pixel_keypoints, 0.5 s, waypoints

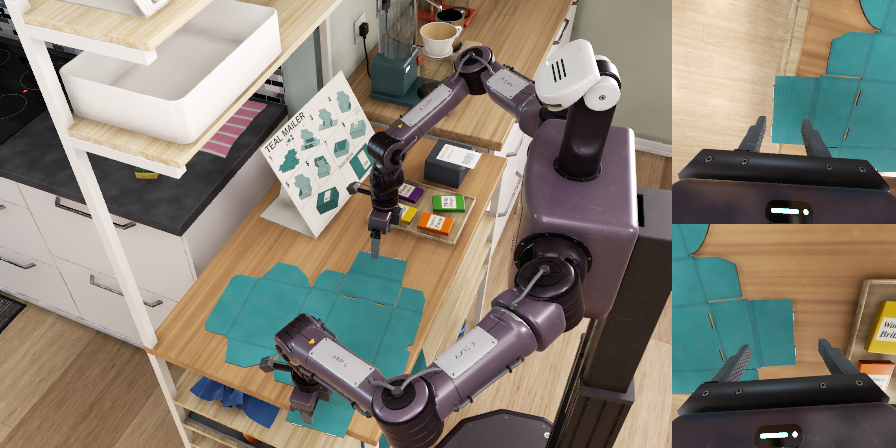R 118 43 1808, -2 75 66, 33 -62 71, 98. L -50 388 1475, 3 65 76, 33 -72 61, 50. Base. Camera 1374, -5 -71 -70

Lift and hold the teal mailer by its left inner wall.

R548487514540551523548526504 L477750520484768519474810519 B500500500
